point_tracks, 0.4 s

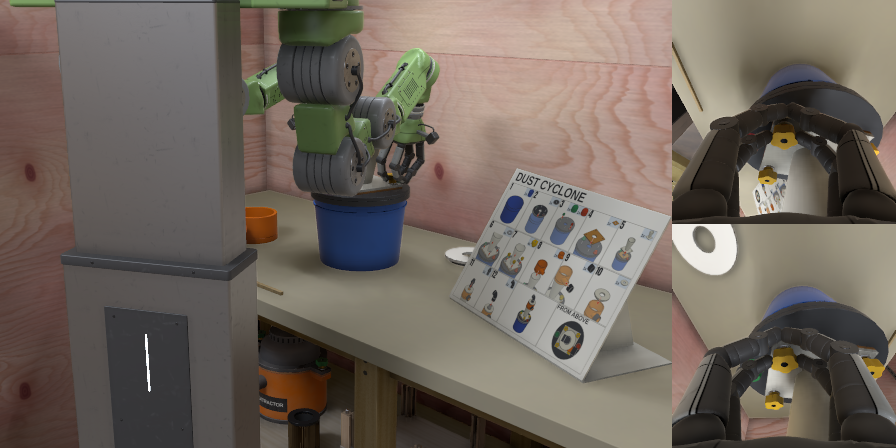R 143 -107 1851, -13 90 41, -74 18 -65, 0, tips 19 -8 141, 18 4 139, -18 20 146, -18 -20 146. L -31 -124 1911, 14 98 12, 70 -18 69, 0, tips 18 8 142, 18 -3 140, -18 -20 146, -18 21 146. Base. Camera 594, 0 -96 -27
0: (406.2, 126.8, 1.803)
1: (400.3, 175.9, 1.858)
2: (394.3, 177.2, 1.845)
3: (0.019, -0.008, 0.141)
4: (0.018, 0.004, 0.139)
5: (-0.018, 0.020, 0.146)
6: (-0.018, -0.020, 0.146)
10: (314.7, 120.5, 1.897)
11: (325.0, 170.4, 1.917)
12: (318.9, 171.5, 1.904)
13: (0.018, 0.008, 0.142)
14: (0.018, -0.003, 0.140)
15: (-0.018, -0.020, 0.146)
16: (-0.018, 0.021, 0.146)
base: (0.000, 0.000, 0.000)

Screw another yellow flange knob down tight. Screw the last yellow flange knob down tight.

0: (409.7, 125.8, 1.813)
1: (404.4, 173.4, 1.883)
2: (392.5, 178.3, 1.828)
3: (0.019, -0.031, 0.147)
4: (0.018, 0.030, 0.147)
5: (-0.018, 0.032, 0.146)
6: (-0.018, -0.032, 0.146)
10: (311.5, 120.5, 1.886)
11: (327.3, 168.5, 1.933)
12: (313.8, 173.2, 1.878)
13: (0.018, 0.030, 0.147)
14: (0.018, -0.031, 0.146)
15: (-0.018, -0.032, 0.146)
16: (-0.018, 0.032, 0.146)
